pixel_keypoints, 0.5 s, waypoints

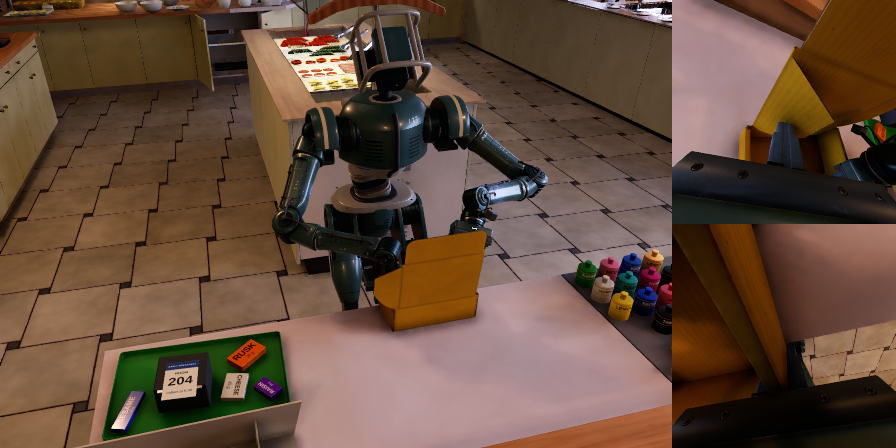R 129 219 1635, -5 71 71, -97 13 -20, 9. L 355 117 1522, -22 91 -34, -96 -27 -9, 0. Base. Camera 1790, -2 -87 -50

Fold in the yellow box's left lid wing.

R547573501545609502539612503 L645484522630543539649548545 B500500500
